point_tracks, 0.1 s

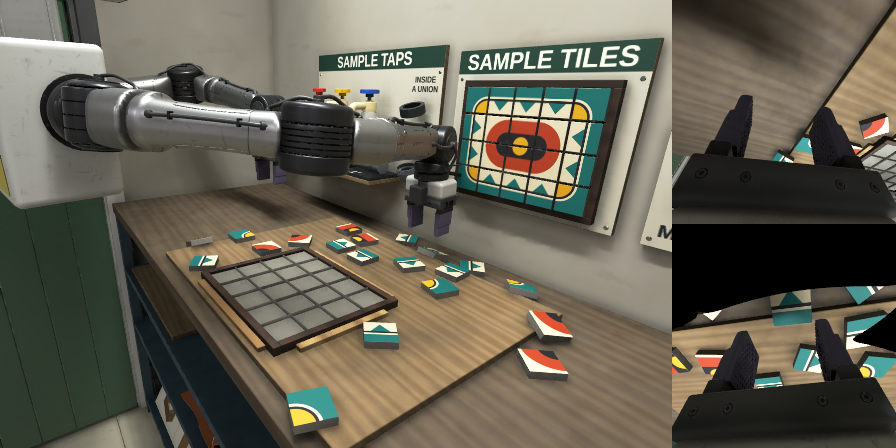R 198 1 860, 2 93 36, 61 27 -74, 60. L -172 -126 1073, -2 95 32, 72 24 -65, 60. Base. Camera 352, 2 -95 -32
0: (430.6, 168.6, 0.818)
1: (413.1, 218.8, 0.890)
2: (442.4, 228.8, 0.831)
10: (269.1, 130.2, 1.035)
11: (280.0, 178.5, 1.048)
12: (261.5, 173.7, 1.099)
base: (0.000, 0.000, 0.000)

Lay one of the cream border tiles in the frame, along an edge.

0: (436.2, 179.7, 0.825)
1: (419.6, 228.3, 0.899)
2: (448.1, 239.1, 0.838)
10: (269.0, 130.2, 1.035)
11: (280.0, 178.5, 1.047)
12: (261.5, 173.7, 1.099)
